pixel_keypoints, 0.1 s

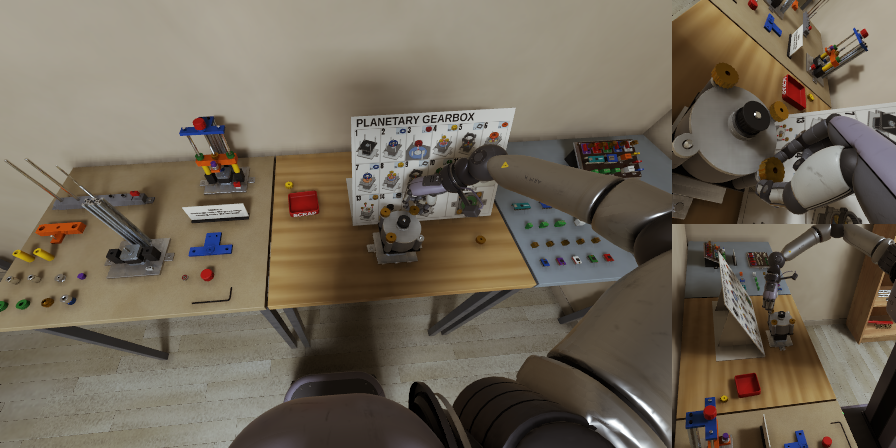R 198 -38 676, 0 55 83, -94 -28 19, 12, tips 13 21 105, 12 56 106, 5 37 62, -8 34 55. Base. Camera 669, 0 -55 -83

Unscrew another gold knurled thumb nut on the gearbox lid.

R590426500581478503573476498t501511497i502490497m500500497r500500497
